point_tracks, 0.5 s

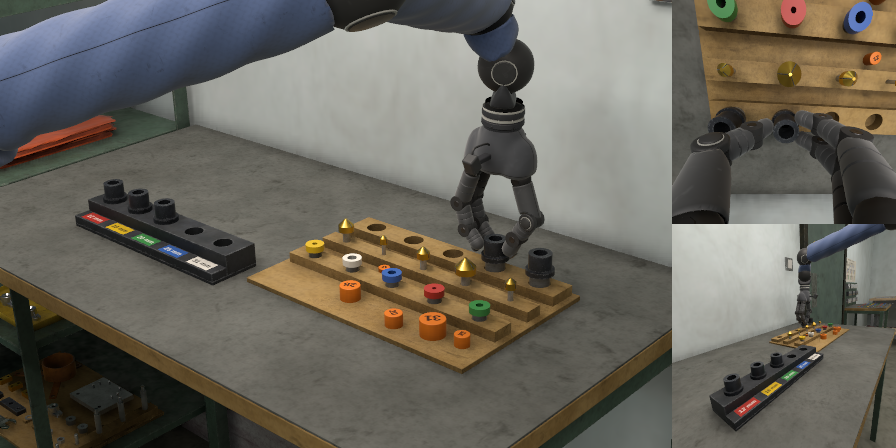R 236 21 1646, 1 90 43, -71 -29 64, 28, tips 0 -25 177, 15 23 179, -15 26 178. Camera 751, -4 -92 -39
0: (499.6, 161.5, 1.595)
1: (508.6, 242.1, 1.631)
2: (482.5, 232.3, 1.661)
3: (0.000, -0.025, 0.177)
4: (0.015, 0.023, 0.179)
5: (-0.015, 0.026, 0.178)

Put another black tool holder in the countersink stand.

0: (498.8, 154.0, 1.591)
1: (501.8, 232.8, 1.635)
2: (487.5, 227.5, 1.651)
3: (0.000, -0.001, 0.167)
4: (0.015, 0.004, 0.171)
5: (-0.015, 0.007, 0.172)
